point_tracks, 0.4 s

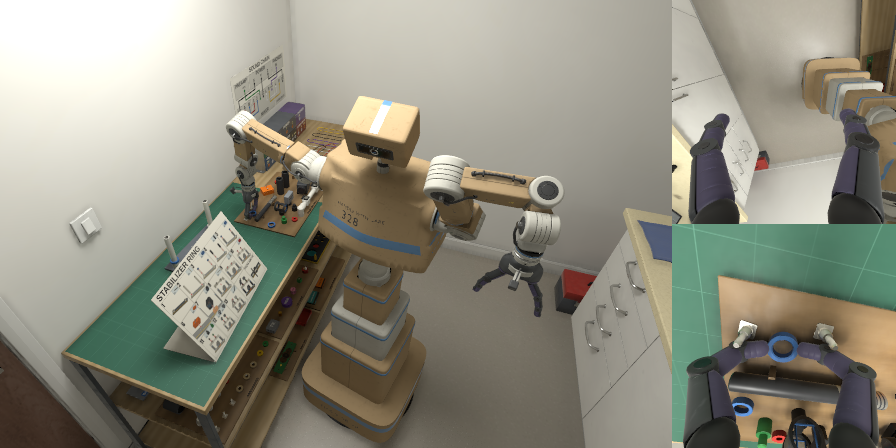R -383 -45 1832, -1 76 65, 20 -63 75, 29, tips 0 -24 130, 0 21 130. L 425 187 990, -1 76 65, -85 -34 39, 126, tips 0 75 146, 0 -74 147. Base. Camera 1164, 1 -76 -65
0: (248.5, 192.1, 1.755)
1: (250.0, 216.6, 1.814)
2: (253.8, 210.0, 1.850)
3: (0.000, -0.024, 0.130)
4: (0.000, 0.021, 0.130)
10: (520.8, 264.8, 0.912)
11: (476.7, 286.3, 1.019)
12: (536.8, 310.9, 0.961)
13: (0.000, 0.075, 0.146)
14: (0.000, -0.074, 0.147)
base: (0.000, 0.000, 0.000)

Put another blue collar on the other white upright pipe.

0: (247.5, 188.9, 1.742)
1: (249.6, 212.6, 1.807)
2: (252.4, 208.1, 1.832)
3: (0.000, -0.021, 0.129)
4: (0.000, 0.017, 0.129)
10: (520.8, 264.8, 0.912)
11: (476.7, 286.3, 1.019)
12: (536.7, 310.8, 0.961)
